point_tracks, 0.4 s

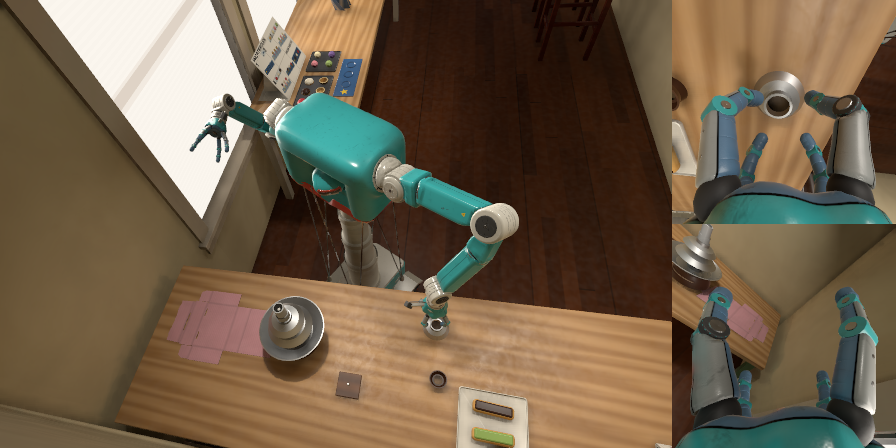R -477 -281 1504, -15 91 -38, -97 -6 24, 126, tips 0 -73 123, 72 0 123, 0 72 123, -72 0 123. L 339 320 1387, 14 56 82, -68 -54 49, 62, tips 0 38 124, 38 0 123, 0 -38 123, -38 0 123. Base. Camera 1456, -15 -55 -82
0: (216.6, 122.2, 1.549)
1: (225.9, 148.6, 1.487)
2: (191.1, 147.9, 1.521)
3: (0.000, -0.073, 0.123)
4: (0.072, 0.000, 0.123)
5: (0.000, 0.072, 0.123)
6: (-0.072, 0.000, 0.123)
10: (434.7, 301.3, 1.289)
11: (423.2, 307.5, 1.407)
12: (442.2, 322.9, 1.367)
13: (0.000, 0.038, 0.124)
14: (0.038, 0.000, 0.123)
15: (0.000, -0.038, 0.123)
16: (-0.038, 0.000, 0.123)
base: (0.000, 0.000, 0.000)

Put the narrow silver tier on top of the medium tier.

0: (216.6, 122.2, 1.549)
1: (225.8, 148.7, 1.487)
2: (191.0, 148.0, 1.521)
10: (438.2, 304.1, 1.307)
11: (426.4, 310.1, 1.425)
12: (446.0, 324.4, 1.387)
14: (0.037, 0.000, 0.124)
15: (0.000, -0.038, 0.124)
16: (-0.038, 0.000, 0.124)
